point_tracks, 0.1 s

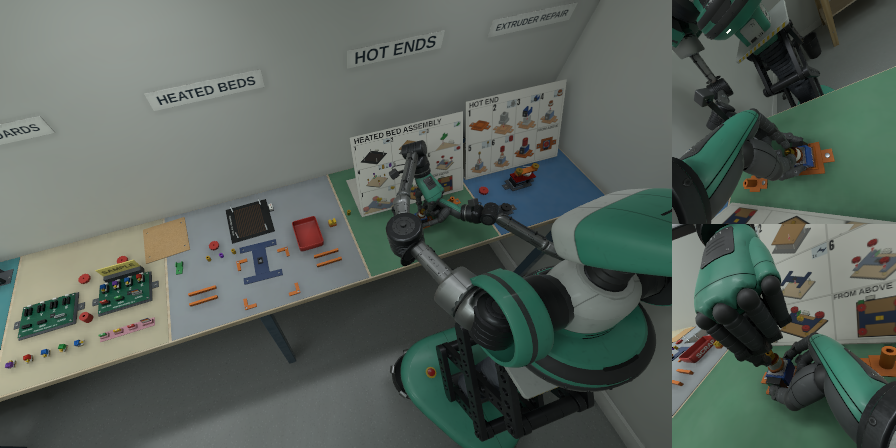R 315 -20 1240, -80 52 31, -31 -79 53, 21, tips 17 22 124, 18 71 125, 6 45 63, -10 42 56, -22 42 51. L 306 -52 1198, 3 55 83, -61 -65 45, 3, tips 17 -33 124, 16 -59 126, 7 -44 63, -9 -41 56, -22 -41 51. Base. Camera 1061, -3 -56 -83
0: (451.8, 199.6, 1.203)
1: (424.4, 222.0, 1.229)
2: (419.4, 213.2, 1.251)
3: (0.017, 0.022, 0.124)
4: (0.018, 0.071, 0.125)
5: (0.006, 0.045, 0.063)
6: (-0.010, 0.042, 0.056)
7: (-0.022, 0.042, 0.051)
10: (429.3, 186.3, 1.098)
11: (420.1, 206.1, 1.204)
12: (425.0, 210.3, 1.193)
13: (0.017, -0.033, 0.124)
14: (0.016, -0.059, 0.126)
15: (0.007, -0.044, 0.063)
16: (-0.009, -0.041, 0.056)
17: (-0.022, -0.041, 0.051)
base: (0.000, 0.000, 0.000)

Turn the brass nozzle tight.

0: (451.4, 200.2, 1.206)
1: (423.3, 220.9, 1.236)
2: (420.1, 215.4, 1.250)
3: (0.018, 0.055, 0.112)
4: (0.020, 0.038, 0.112)
5: (0.006, 0.045, 0.062)
7: (-0.021, 0.042, 0.052)
10: (429.4, 186.2, 1.099)
11: (419.4, 206.3, 1.204)
12: (425.9, 210.0, 1.194)
13: (0.016, -0.030, 0.124)
14: (0.015, -0.061, 0.126)
15: (0.006, -0.044, 0.063)
16: (-0.010, -0.042, 0.056)
17: (-0.021, -0.041, 0.051)
